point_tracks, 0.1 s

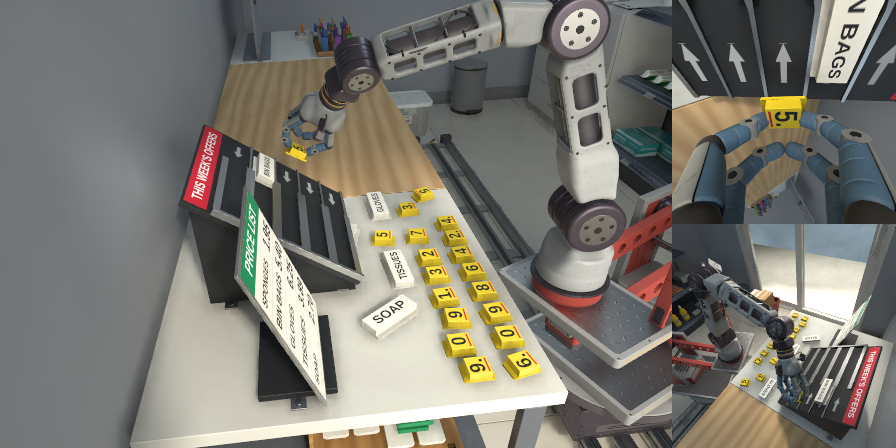R -78 -186 1113, -46 41 78, -88 -34 -34, 31, tips 18 -23 146, 18 24 146, -18 8 141, -18 -7 142. Base. Camera 629, -4 -84 -55
0: (324.1, 107.3, 1.019)
1: (310.2, 143.9, 1.122)
2: (289.8, 134.8, 1.105)
3: (0.018, -0.023, 0.146)
4: (0.018, 0.024, 0.146)
5: (-0.018, 0.008, 0.141)
6: (-0.018, -0.007, 0.142)
base: (0.000, 0.000, 0.000)

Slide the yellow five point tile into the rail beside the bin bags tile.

0: (304.3, 104.8, 1.019)
1: (286.6, 139.8, 1.117)
2: (272.3, 132.5, 1.104)
3: (0.018, -0.010, 0.142)
4: (0.018, 0.008, 0.141)
6: (-0.018, -0.007, 0.141)
